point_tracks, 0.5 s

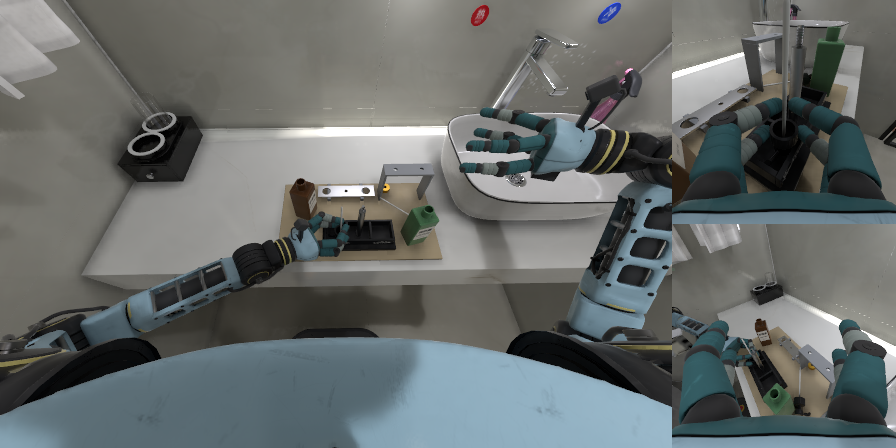R 243 -145 381, -85 -30 44, 52 -66 55, 112, tips 19 -66 131, 19 66 131, -19 66 131, -19 -66 131. L 12 10 561, 85 -33 42, 51 74 -44, 4, tips 19 12 128, 19 -8 127, -19 -22 131, -19 22 131. Camera 564, 0 -50 -86
0: (570.9, 148.2, 0.328)
1: (471.3, 156.9, 0.344)
2: (484.1, 121.8, 0.417)
3: (0.019, -0.066, 0.131)
4: (0.019, 0.066, 0.131)
5: (-0.019, 0.066, 0.131)
6: (-0.019, -0.066, 0.131)
10: (295.9, 245.1, 0.510)
11: (342.4, 230.8, 0.556)
12: (337.4, 223.6, 0.566)
13: (0.019, 0.012, 0.128)
14: (0.019, -0.008, 0.127)
15: (-0.019, -0.022, 0.131)
16: (-0.019, 0.022, 0.131)

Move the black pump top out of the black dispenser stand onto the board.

0: (570.7, 148.2, 0.328)
1: (471.2, 156.8, 0.345)
2: (484.0, 121.7, 0.417)
10: (292.4, 235.3, 0.467)
11: (343.2, 221.8, 0.514)
12: (337.1, 213.0, 0.525)
13: (0.019, 0.014, 0.128)
14: (0.019, -0.010, 0.128)
15: (-0.019, -0.009, 0.127)
16: (-0.019, 0.008, 0.126)
